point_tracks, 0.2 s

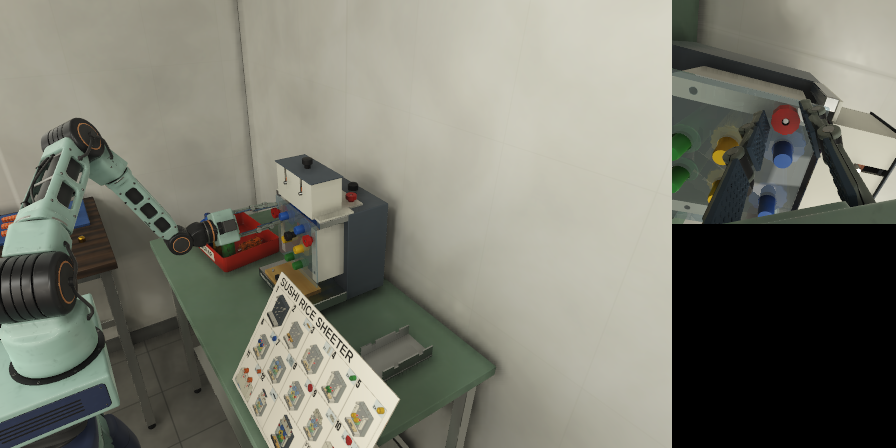R -193 -29 1319, 84 -26 48, -27 -96 -5, 40. Base. Camera 841, 0 -88 -48
0: (233.3, 223.7, 1.262)
1: (273.8, 222.9, 1.320)
2: (268.4, 203.8, 1.317)
base: (0.000, 0.000, 0.000)

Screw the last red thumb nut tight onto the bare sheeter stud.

0: (233.3, 223.7, 1.262)
1: (274.6, 222.2, 1.314)
2: (267.6, 204.3, 1.324)
